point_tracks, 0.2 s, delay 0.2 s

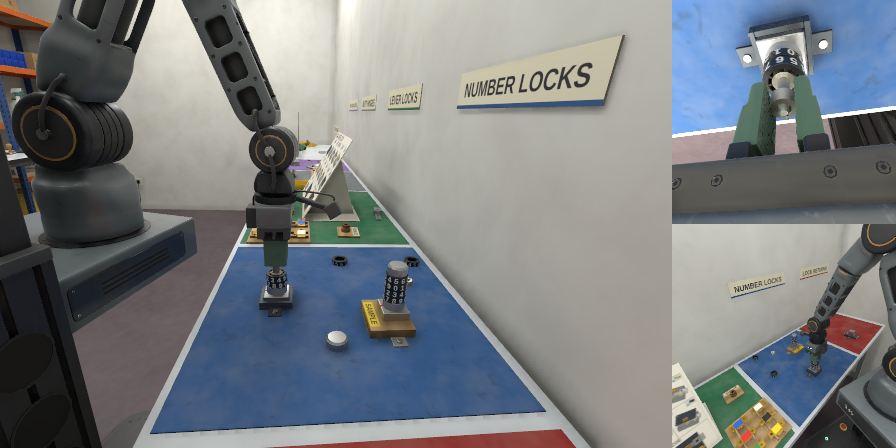R -107 57 575, -5 94 32, 9 33 -94, 19. Base. Camera 338, 5 -94 -32
0: (274.7, 189.4, 0.536)
1: (276.3, 250.6, 0.594)
2: (274.5, 259.7, 0.557)
base: (0.000, 0.000, 0.000)

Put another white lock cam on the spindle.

0: (274.8, 198.5, 0.541)
1: (276.0, 260.5, 0.590)
2: (275.0, 265.4, 0.571)
